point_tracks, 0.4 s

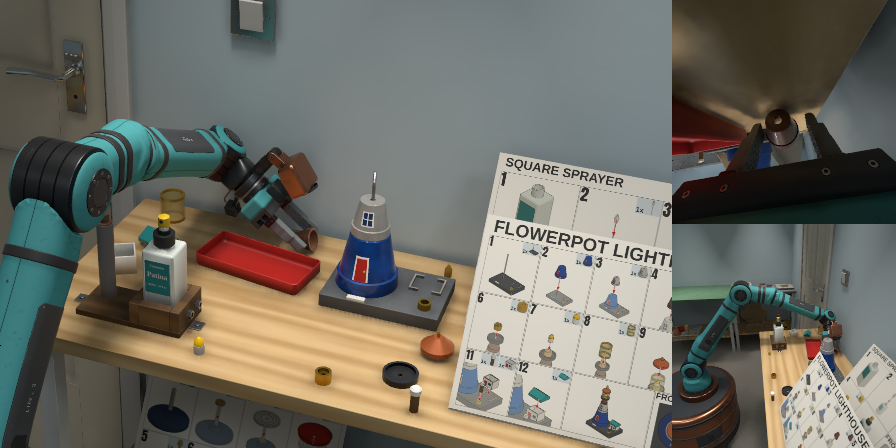R -59 24 2097, 72 69 10, 31 -45 84, 55. Camera 1069, 5 -87 -49
0: (257.1, 191.3, 2.084)
1: (296.6, 245.0, 2.065)
2: (310.2, 226.5, 2.128)

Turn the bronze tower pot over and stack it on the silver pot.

0: (255.8, 192.5, 2.087)
1: (296.5, 245.0, 2.065)
2: (310.1, 226.6, 2.128)
